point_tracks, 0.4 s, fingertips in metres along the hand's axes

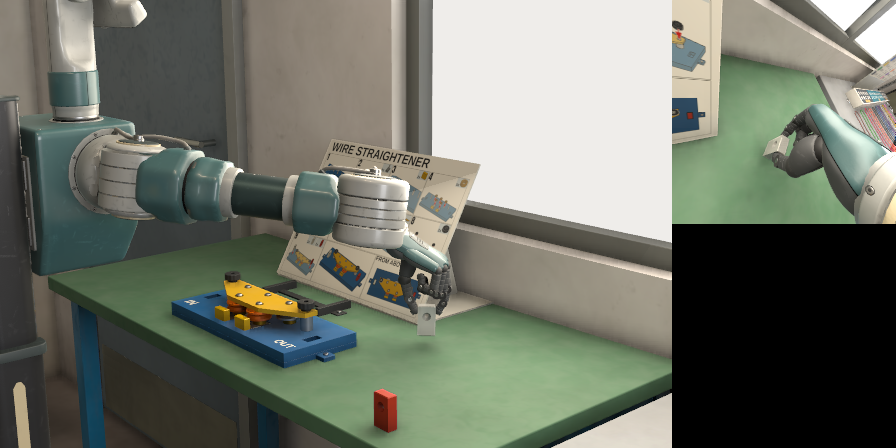R 154 142 1697, 1 97 23, 99 1 -10, 13, tips 15 28 124, 15 69 125, 6 44 68, -10 40 60, -21 40 54. Base. Camera 602, -2 -97 -23
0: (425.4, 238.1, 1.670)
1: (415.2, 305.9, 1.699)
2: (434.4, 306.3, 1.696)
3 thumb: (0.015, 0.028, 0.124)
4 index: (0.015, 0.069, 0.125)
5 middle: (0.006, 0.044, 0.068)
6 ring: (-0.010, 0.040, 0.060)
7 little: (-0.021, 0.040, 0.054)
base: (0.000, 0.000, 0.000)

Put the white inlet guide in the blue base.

0: (404.7, 191.1, 1.669)
1: (399.6, 260.2, 1.696)
2: (411.4, 260.0, 1.695)
3 thumb: (0.016, 0.043, 0.120)
4 index: (0.017, 0.054, 0.121)
5 middle: (0.006, 0.044, 0.063)
6 ring: (-0.010, 0.041, 0.057)
7 little: (-0.021, 0.041, 0.051)
